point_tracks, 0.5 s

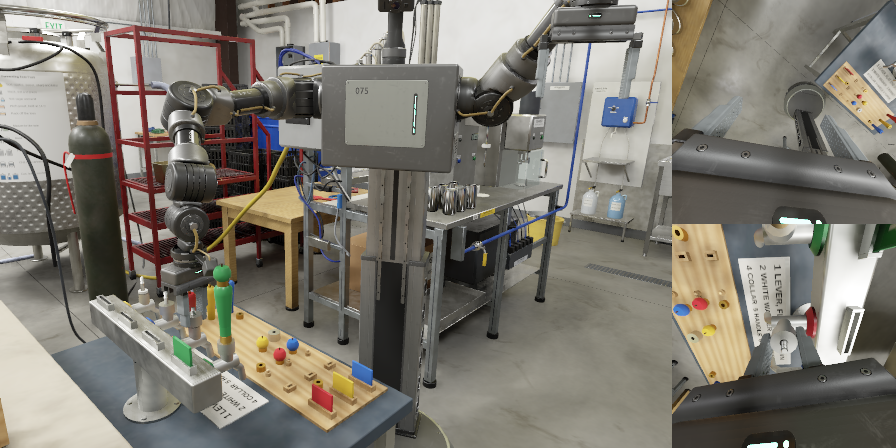R -299 196 979, -1 97 26, -54 21 -82, 33. L 392 -213 743, -1 97 26, -95 -9 30, 110. Base. Camera 655, 1 -97 -26
0: (188.9, 262.2, 0.948)
1: (202.5, 311.4, 1.001)
2: (182.5, 320.9, 0.957)
10: (592.4, 7.9, 0.712)
11: (536.5, 89.2, 0.763)
12: (626.8, 89.9, 0.724)
base: (0.000, 0.000, 0.000)

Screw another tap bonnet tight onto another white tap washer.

0: (189.1, 267.3, 0.951)
1: (196.8, 319.0, 0.991)
2: (188.9, 322.8, 0.974)
10: (592.4, 7.9, 0.712)
11: (536.6, 89.2, 0.763)
12: (626.8, 89.9, 0.724)
